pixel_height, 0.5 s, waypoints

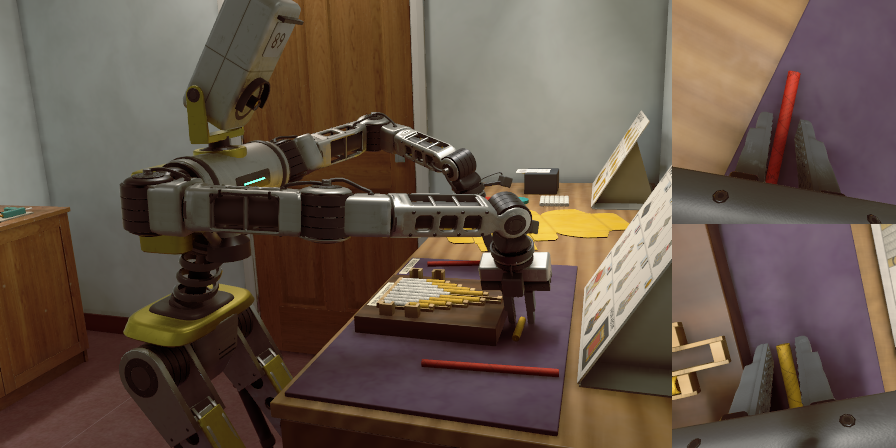R 298 431 1050, 19 94 29, 92 -7 -39, 21. L 330 411 1403, 34 94 -5, -14 0 -99, 21. Base. Camera 457, -1 23 97, 100 6 0

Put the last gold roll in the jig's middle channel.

R520312030500501500489 L491248046 B500500500
